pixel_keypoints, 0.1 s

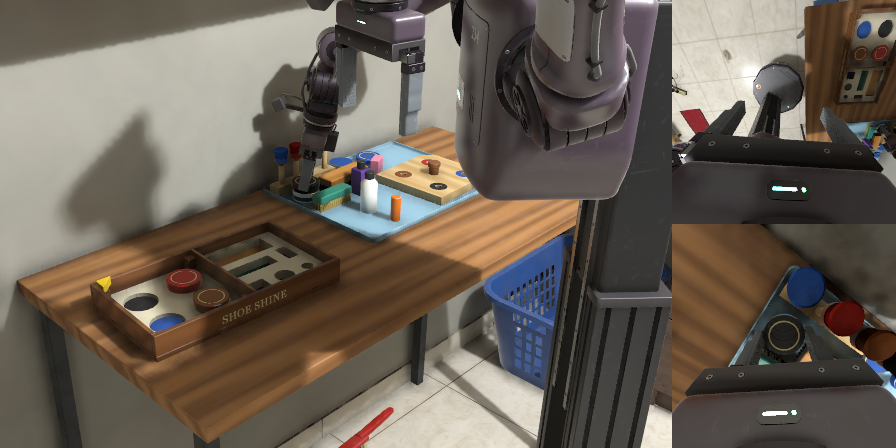R -62 -95 1733, -21 86 46, 10 -44 89, 58. L 48 -135 983, -1 90 45, -56 -37 74, 110. Base. Camera 734, 1 -90 -44

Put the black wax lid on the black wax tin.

R482357502468445504472426499 L542176500 B500500500
